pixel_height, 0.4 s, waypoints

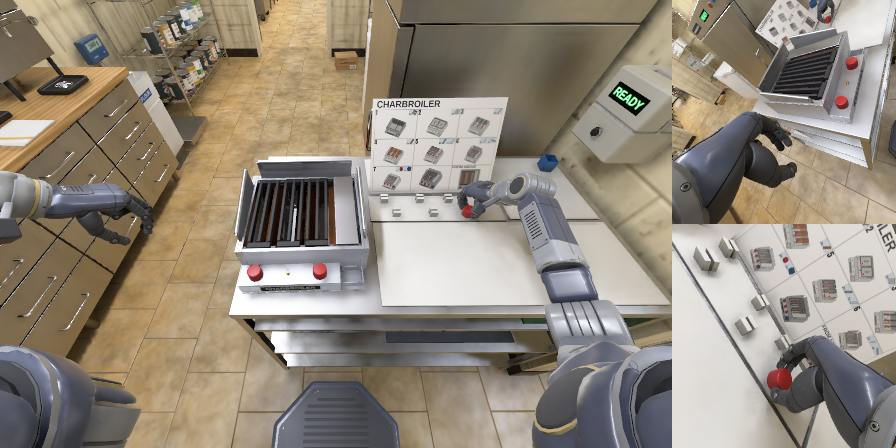R 420 607 527, 19 98 8, -36 0 93, 28, tips 15 25 124, 24 68 125, 6 69 125, -9 41 57, -21 41 52. L -401 409 296, 1 100 0, -65 0 -76, 25, tips 15 -27 125, 24 -66 126, 7 -67 125, -10 -40 66, -21 -39 60. Base. Head 0 52. Camera 646, 0 79 61, 100 0 0

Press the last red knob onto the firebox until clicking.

R456197132500469500485t501514496i499493498m499493498r499501499l500500500 L133232237500500500501i500500500m500500500l500500500 B500500500
